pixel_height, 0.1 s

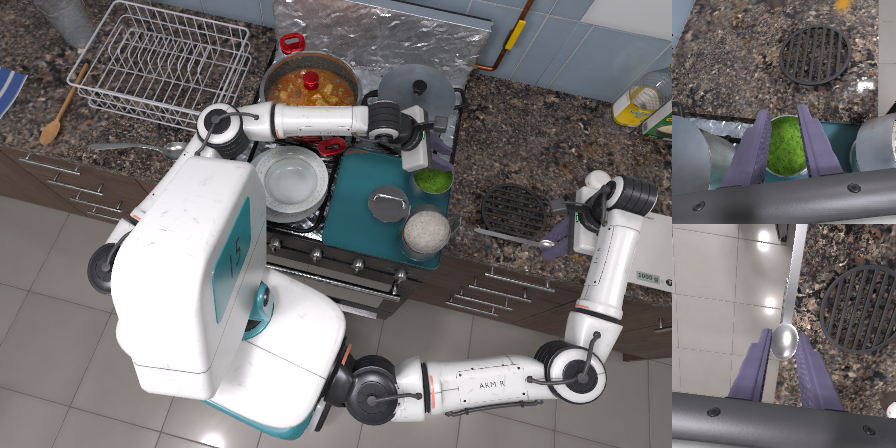R 503 878 299, 0 100 0, 25 0 97, 27. L 286 857 503, 67 73 13, 4 14 -99, 30. Base. Camera 1093, 3 93 37, 100 -4 0

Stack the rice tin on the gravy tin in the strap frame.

R549245215500500500473 L444164249514510506500
